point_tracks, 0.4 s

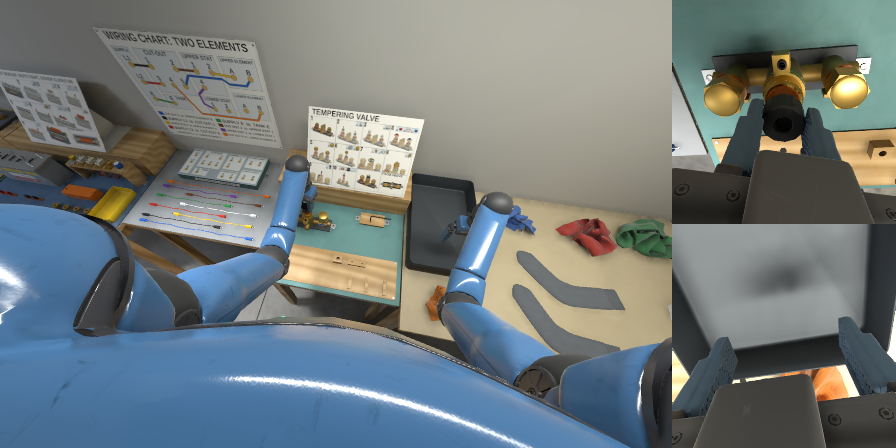R 447 58 820, 0 50 87, 98 16 -9, 94. L -122 -72 909, 0 50 87, 90 38 -22, 36. Base. Head 11 60. Camera 882, 0 -50 -87
0: (475.1, 222.5, 0.716)
1: (441.3, 236.3, 0.825)
2: (473.4, 241.5, 0.814)
10: (301.0, 186.3, 0.805)
11: (311.0, 207.8, 0.903)
12: (298.9, 202.7, 0.915)
base: (0.000, 0.000, 0.000)
head: (0.188, 1.050)

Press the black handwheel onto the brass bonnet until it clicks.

0: (475.1, 222.5, 0.715)
1: (441.2, 236.4, 0.825)
2: (473.4, 241.5, 0.814)
10: (301.7, 189.0, 0.819)
11: (310.3, 209.4, 0.918)
12: (300.5, 205.3, 0.928)
head: (0.187, 1.050)
